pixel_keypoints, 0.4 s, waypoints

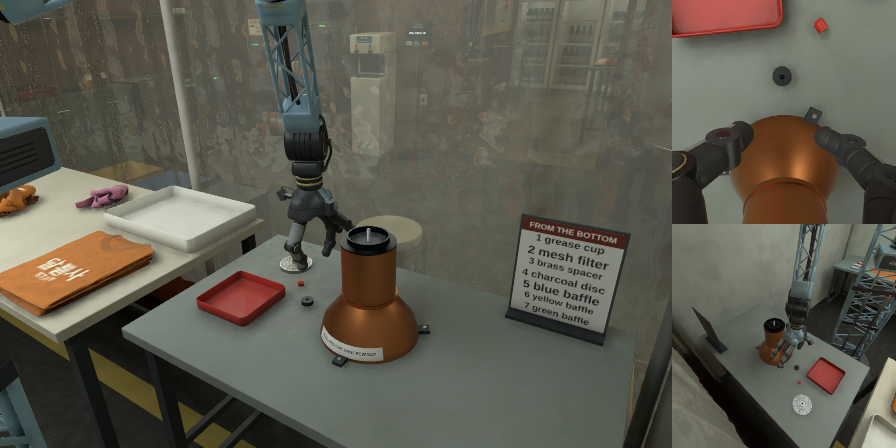R -51 74 1130, 4 90 42, 66 -35 67, 57, tips 0 -41 176, 30 125 157, 0 40 178, -30 124 157. Camera 693, -3 -91 -42

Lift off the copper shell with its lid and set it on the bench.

R491406424477492425508475428t500494500i500500500m500506500r500500501
